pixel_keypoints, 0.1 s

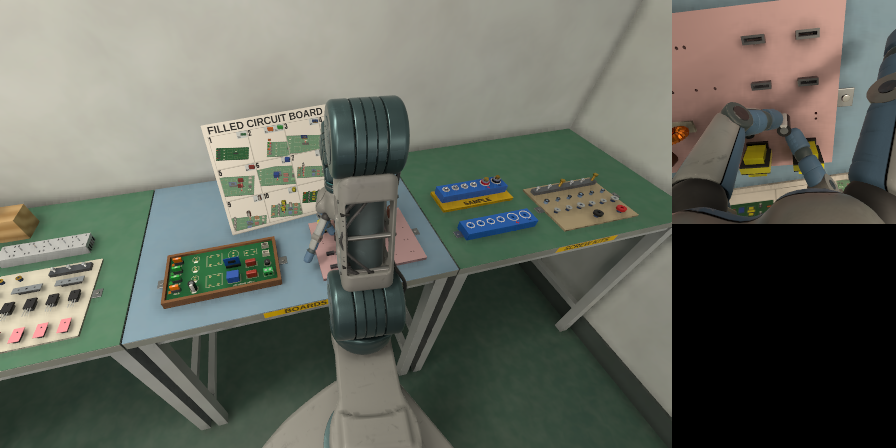R 3 23 869, 0 70 71, -81 -42 41, 12, tips 0 -15 158, 121 0 141, 0 16 158, -122 0 140. Base. Head -37 45. Camera 1435, 0 -70 -71

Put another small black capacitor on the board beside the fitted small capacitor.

R500458492503510495497506490t500505498i493500505m500492497r506500505 B500500500 E501500
